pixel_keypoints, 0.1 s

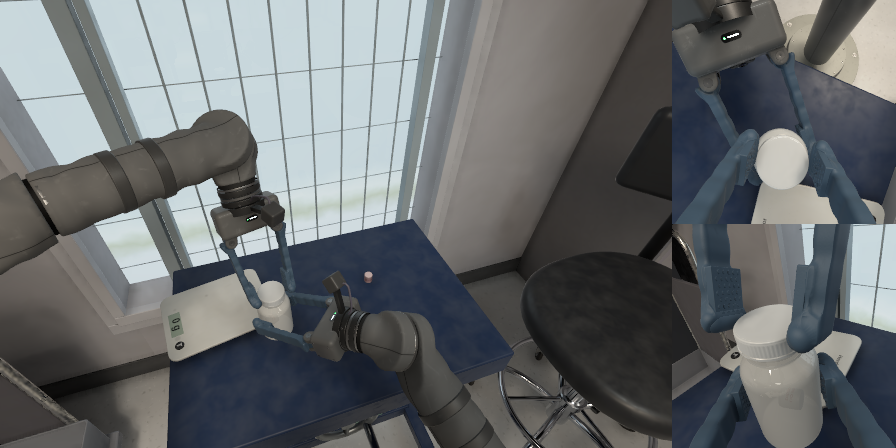R -116 163 651, -85 -4 53, 45 -59 67, 54. L -111 112 601, 20 91 37, -85 35 -40, 46. Camera 1435, 0 -76 -65

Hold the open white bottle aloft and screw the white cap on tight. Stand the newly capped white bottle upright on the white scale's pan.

R493642508427652501446609497 L431500510416597526451600475
